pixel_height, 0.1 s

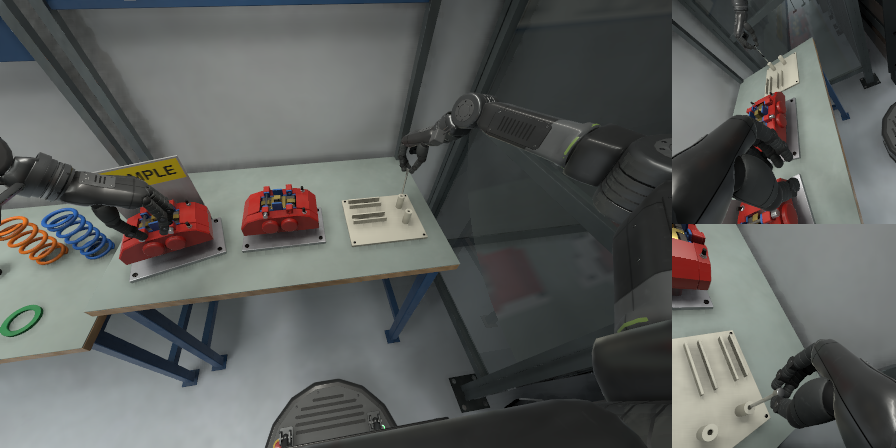R 213 425 589, 1 100 3, -69 -2 72, 3, tips 15 37 124, 23 57 126, 6 54 125, -10 42 56, -22 42 51. L -355 365 300, 0 100 1, -88 1 -47, 20, tips 15 -29 125, 21 -64 126, 4 -64 125, -12 -65 122, -28 -67 109. Base. Head -8 48. Camera 604, 0 75 66, 100 0 0

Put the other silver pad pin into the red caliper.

R402171187514493494497t501508497i499495498m500496498r500500500l501499500 L151230239500500500499t500500500i500500500m500500501r500500500l500500500 B500500500
